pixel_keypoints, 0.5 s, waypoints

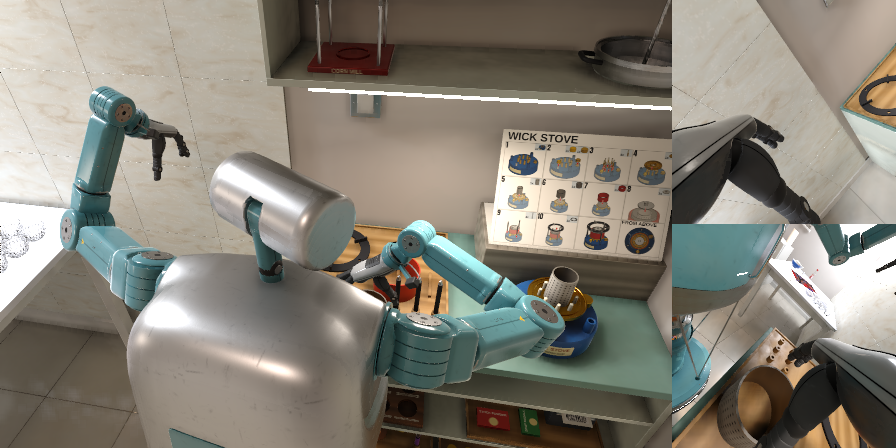R 74 182 1109, 2 78 62, -98 -11 17, 96, tips 15 -22 118, 21 116 118, 4 117 119. L -412 -151 1142, 2 78 62, -32 59 -74, 96, tips 15 12 123, 21 -106 124, 4 -106 125. Base. Camera 940, -2 -78 -62

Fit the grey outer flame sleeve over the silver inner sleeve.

R530568514553626513506616513t500507503i500493503m500496501 L323343500 B500500500
